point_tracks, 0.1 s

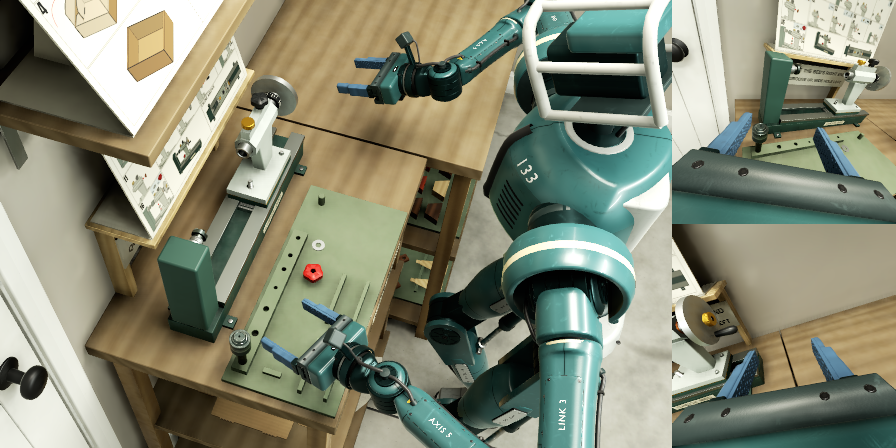R 34 -308 1638, -86 -15 49, 44 -72 54, 74. L -75 164 1277, -74 -37 56, 65 -59 48, 86. Base. Camera 1324, 4 -59 -80
0: (403.2, 78.2, 1.579)
1: (341.4, 88.7, 1.613)
2: (360.7, 60.8, 1.663)
10: (344.1, 358.7, 1.209)
11: (310.3, 303.6, 1.302)
12: (265.8, 346.1, 1.251)
base: (0.000, 0.000, 0.000)

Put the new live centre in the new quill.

0: (403.0, 77.9, 1.583)
1: (345.1, 83.2, 1.625)
2: (355.5, 67.0, 1.654)
10: (341.3, 357.7, 1.221)
11: (298.8, 311.2, 1.306)
12: (268.4, 344.1, 1.267)
